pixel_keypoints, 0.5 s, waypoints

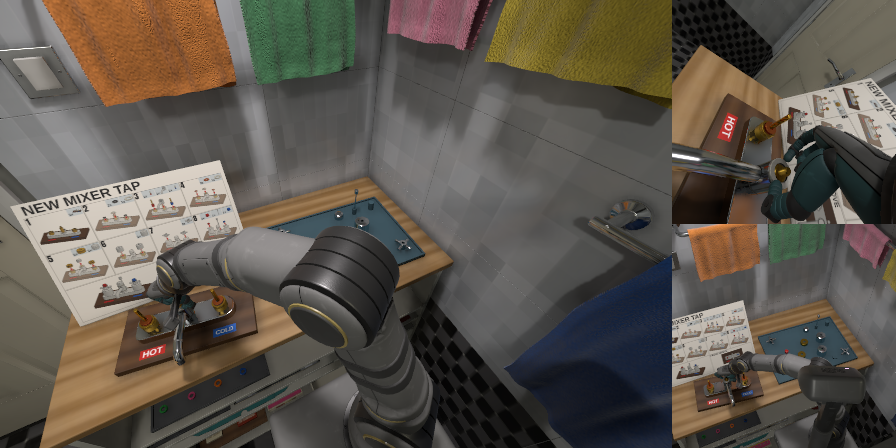R -345 178 587, 2 64 77, -97 -16 16, 17, tips 14 18 91, 14 59 91, 5 38 54. Base. Camera 624, 0 -72 -69

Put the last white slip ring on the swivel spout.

R317571522347621505338618501t500503499i501495498m500500500 B500500500
